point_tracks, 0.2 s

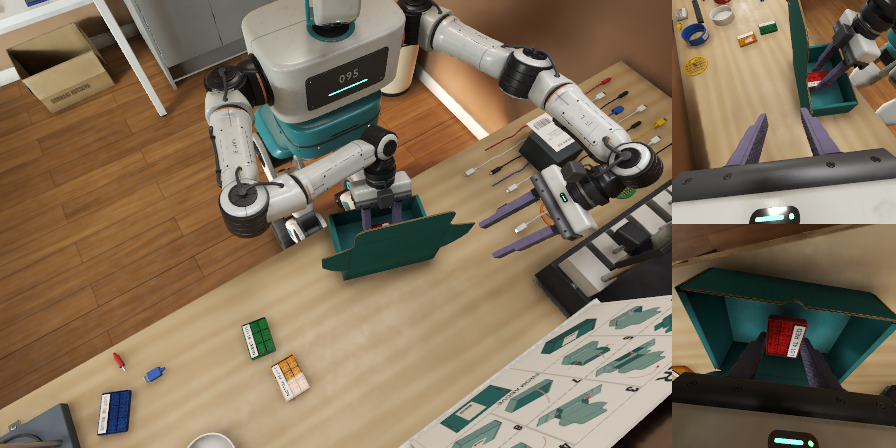R 114 33 963, 10 77 63, 97 -22 11, 57. L 317 29 788, -63 47 62, -25 -87 42, 56. Base. Camera 929, 0 -44 -90
0: (380.0, 196.8, 0.887)
1: (366.4, 240.0, 0.959)
2: (396.5, 233.0, 0.967)
10: (550.4, 207.5, 0.714)
11: (485.0, 220.7, 0.804)
12: (500.7, 254.4, 0.772)
base: (0.000, 0.000, 0.000)

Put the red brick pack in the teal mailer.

0: (378.8, 201.4, 0.908)
1: (367.1, 243.1, 0.980)
2: (394.0, 236.7, 0.987)
10: (550.3, 207.5, 0.714)
11: (484.9, 220.7, 0.804)
12: (500.6, 254.3, 0.772)
